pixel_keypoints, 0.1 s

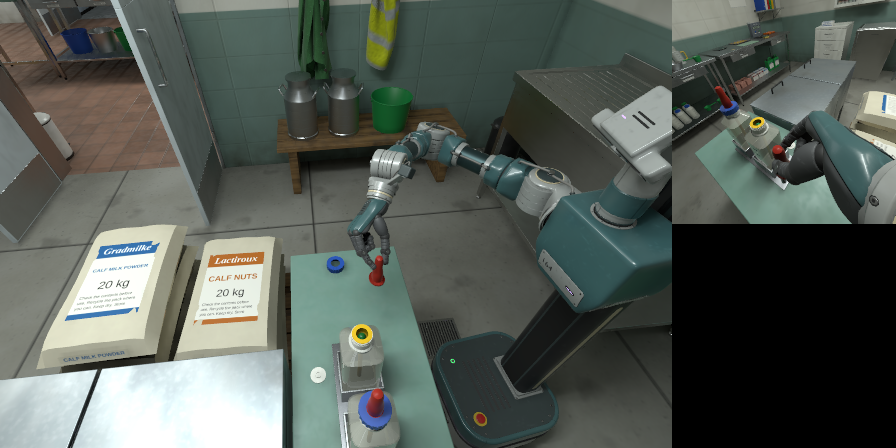R 91 83 748, 30 95 7, -91 31 -28, 7, tips 15 30 125, 16 59 126, 7 44 67, -10 41 60, -22 40 54. Camera 890, -2 -70 -71

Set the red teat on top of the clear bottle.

R524481426541563421531567425t501506499i501493498m500500500r500500500l500500500
